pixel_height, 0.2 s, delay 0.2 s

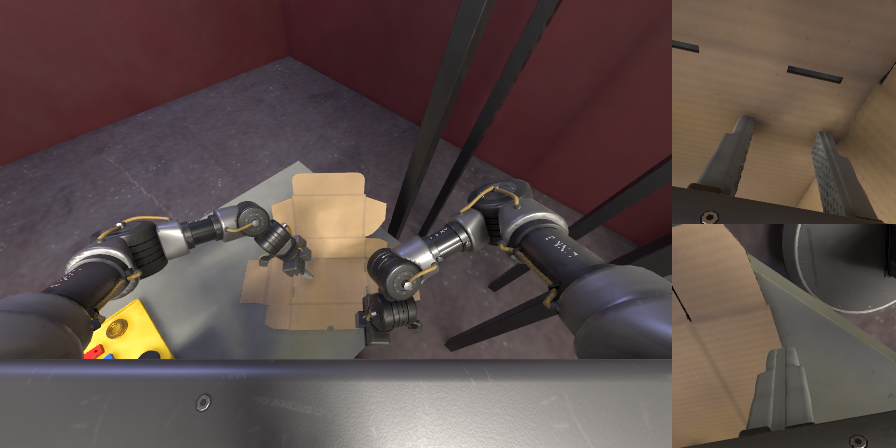R 77 705 145, -16 99 3, 0 3 -100, 0. L -83 747 334, 38 92 0, 0 0 100, 45. Base. Head 0 56. Camera 765, 0 83 56, 100 0 0

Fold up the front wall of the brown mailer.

R344331025497499482500 L309269005500500501501 B500500500
